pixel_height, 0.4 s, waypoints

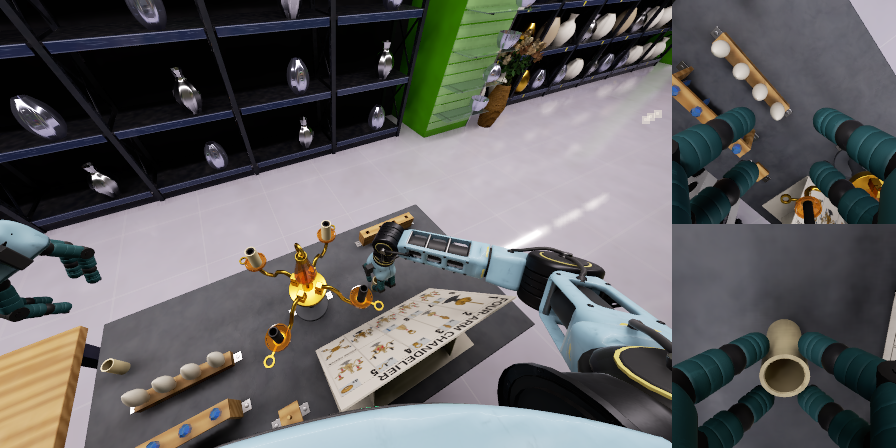R 132 675 328, 0 100 -1, 44 -1 -90, 16, tips 18 -16 130, 19 16 130, -19 16 130, -19 -14 130. L -417 335 148, 0 100 0, 25 0 97, 32, tips 19 24 131, 19 -24 131, -19 -24 131, -19 24 131. Base. Head -10 50. Camera 735, 0 77 64, 100 0 0

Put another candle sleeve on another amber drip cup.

R376280058501500500502t500500501i500500501m500499501r500499502 L065288401500500500501t500500500i500499500r500500500 B500500500
